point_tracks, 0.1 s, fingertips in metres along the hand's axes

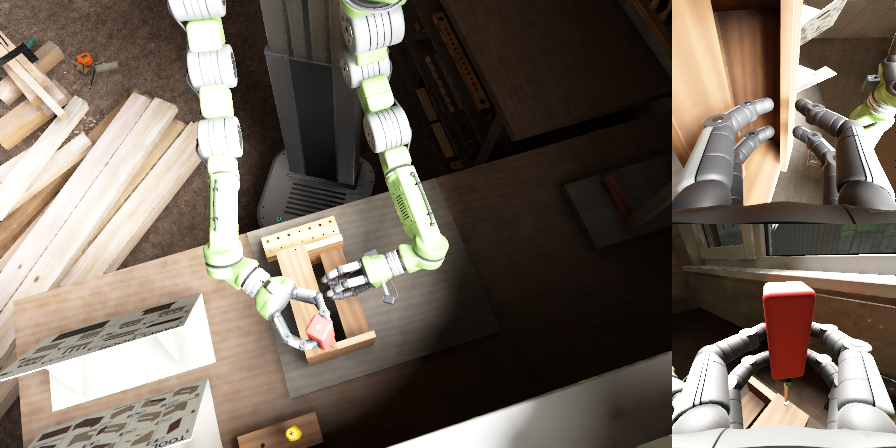R -34 219 1071, 80 59 -12, -59 74 -32, 35, tips 19 -22 144, 18 28 147, -18 29 147, -18 -22 144. L -11 154 1270, -92 37 12, -25 -31 -92, 23, tips 19 19 147, 18 -20 146, -18 -19 146, -18 19 147. Base. Camera 2208, -2 -38 -92
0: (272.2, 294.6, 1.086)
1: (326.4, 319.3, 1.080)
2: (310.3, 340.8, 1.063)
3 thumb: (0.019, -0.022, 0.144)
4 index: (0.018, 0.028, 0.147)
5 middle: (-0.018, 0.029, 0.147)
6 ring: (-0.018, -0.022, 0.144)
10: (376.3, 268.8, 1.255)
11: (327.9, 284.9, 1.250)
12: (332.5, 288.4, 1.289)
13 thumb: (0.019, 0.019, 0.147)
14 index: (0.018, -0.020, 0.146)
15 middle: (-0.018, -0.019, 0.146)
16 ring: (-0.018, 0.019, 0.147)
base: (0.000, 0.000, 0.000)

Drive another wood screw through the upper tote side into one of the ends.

0: (274.6, 297.3, 1.108)
1: (325.1, 325.1, 1.103)
2: (313.6, 340.3, 1.091)
3 thumb: (0.018, 0.015, 0.124)
4 index: (0.018, -0.027, 0.111)
5 middle: (-0.018, -0.026, 0.112)
6 ring: (-0.018, 0.025, 0.114)
10: (376.5, 269.9, 1.256)
11: (328.1, 286.0, 1.251)
12: (332.6, 289.4, 1.290)
13 thumb: (0.019, 0.020, 0.147)
14 index: (0.018, -0.020, 0.147)
15 middle: (-0.018, -0.020, 0.147)
